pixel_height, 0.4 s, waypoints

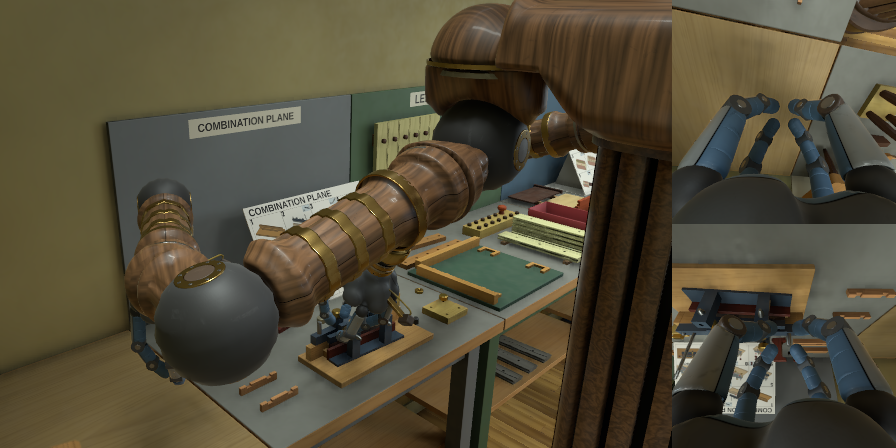R 24 609 1110, -33 87 37, -94 -34 -3, 34, tips 0 -27 179, 29 1 179, 0 27 179, -27 0 179. L -254 560 864, 0 100 0, 99 0 13, 25, tips 0 22 179, 23 0 179, 0 -23 179, -22 0 179. Base. Camera 728, 0 33 94, 100 -1 0

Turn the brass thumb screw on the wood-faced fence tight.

R368309120500499501500t500500500i499499499m500500500r500500500 L181364170500500500501t500500500i500500500m500500500r500500500 B500500500
